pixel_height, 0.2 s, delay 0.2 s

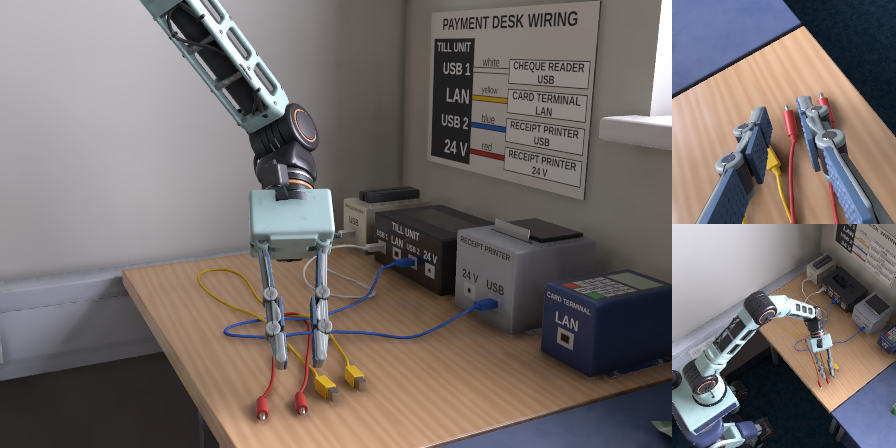R -39 309 706, 9 70 -70, -99 -1 -14, 28. Camera 372, 0 24 97, 100 0 0

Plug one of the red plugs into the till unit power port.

R295362044501476500500
